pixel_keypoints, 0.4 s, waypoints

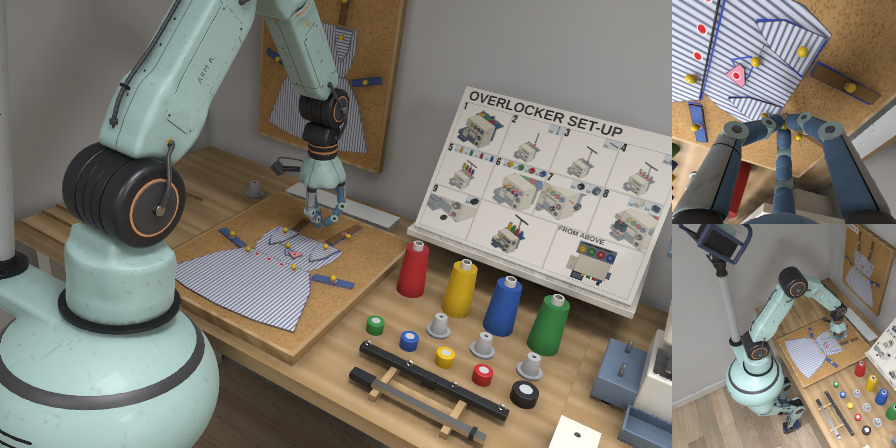R -32 -9 1256, -4 86 51, 52 -41 74, 5, tips 0 -10 146, 9 5 146, -10 6 146. Base. Camera 668, 9 -87 -49

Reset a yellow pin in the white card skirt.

R454436443453520447458514444t500506497i492496495m507496496 B500500500
